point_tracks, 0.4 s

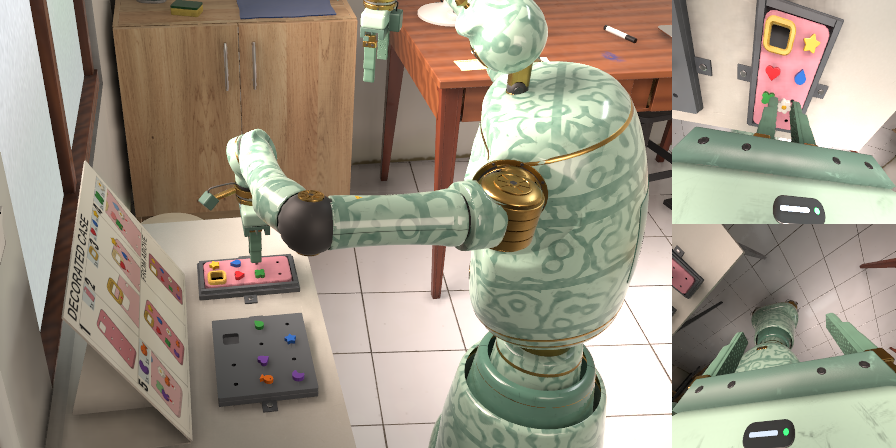R 80 -321 1686, -3 83 55, 26 -53 81, 110. L -152 53 1581, -3 83 55, -18 -54 82, 18. Base. Camera 984, 3 -83 -55
0: (378.3, 4.7, 1.619)
1: (367.6, 75.7, 1.633)
2: (382.0, 51.3, 1.738)
10: (252.5, 196.6, 1.515)
11: (253.1, 245.2, 1.597)
12: (255.2, 256.9, 1.566)
base: (0.000, 0.000, 0.000)

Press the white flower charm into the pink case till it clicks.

0: (378.4, 4.8, 1.619)
1: (367.6, 75.7, 1.633)
2: (382.0, 51.4, 1.738)
10: (254.5, 196.8, 1.533)
11: (255.3, 247.2, 1.608)
12: (256.4, 253.3, 1.591)
